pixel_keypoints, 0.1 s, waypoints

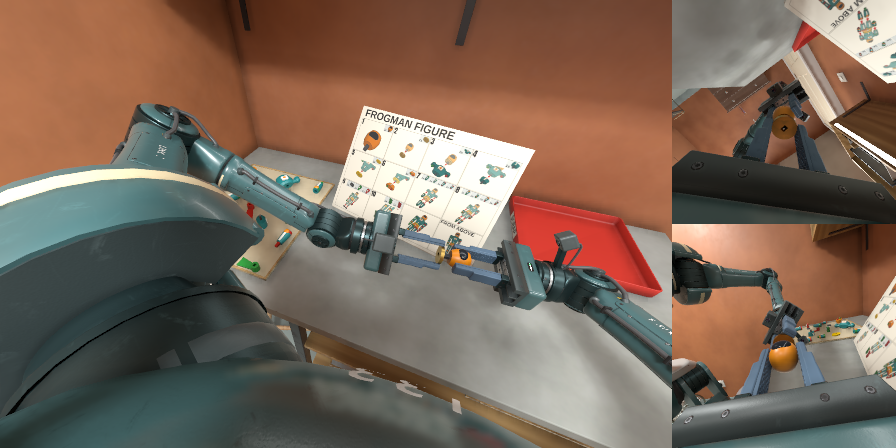R 224 64 469, -96 -24 14, 27 -67 69, 35. L 180 54 473, 97 22 -13, 22 -98 -5, 32. Base. Head 47 44. Camera 527, 0 -72 -69

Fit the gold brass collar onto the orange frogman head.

R687576503618556526617544475 L531519498596533498594550495 B500500500 E498499
